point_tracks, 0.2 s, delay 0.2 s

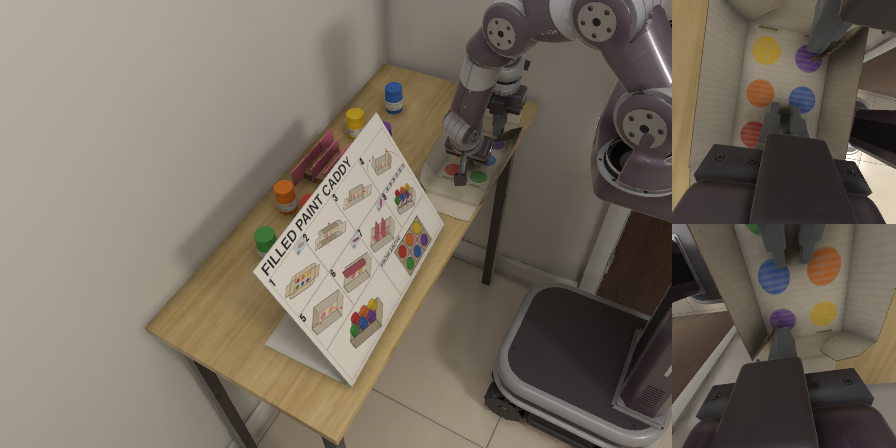R 390 -226 1377, 11 65 75, -88 -29 38, 0. L 324 -152 1350, 32 20 92, 87 32 -38, 16. Base. Camera 969, -10 -65 -75
0: (502.9, 87.2, 1.287)
1: (501.8, 129.5, 1.374)
2: (493.5, 127.6, 1.381)
10: (467.2, 141.2, 1.239)
11: (480.3, 160.5, 1.343)
12: (465.6, 156.2, 1.357)
base: (0.000, 0.000, 0.000)

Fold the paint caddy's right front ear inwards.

0: (499.1, 74.6, 1.266)
1: (497.9, 118.6, 1.352)
2: (489.7, 116.4, 1.360)
10: (468.3, 144.2, 1.246)
11: (481.4, 163.5, 1.350)
12: (466.7, 159.3, 1.364)
